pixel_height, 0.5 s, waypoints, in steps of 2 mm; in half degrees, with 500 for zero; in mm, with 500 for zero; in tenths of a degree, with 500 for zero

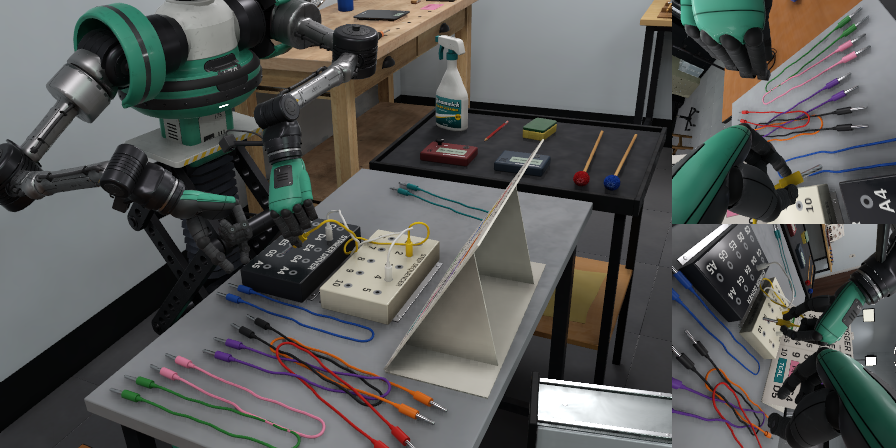R -200 563 983, 41 82 -39, 69 0 72, 8, tips 15 30 124, 16 63 125, 6 44 74, -10 40 66, -21 39 60. L -108 596 1111, 25 96 14, 11 -17 98, 1, tips 15 -35 124, 16 -59 125, 7 -45 63, -10 -43 56, -22 -42 51. Base. Camera 1550, -3 46 89, 100 7 0

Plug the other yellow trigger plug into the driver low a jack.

R235259494500500500499t500501500i500500500m499500500r500500499l500500500 L291222482488519463499t502487496i502513496m500501500r500501500l500500500 B500500500
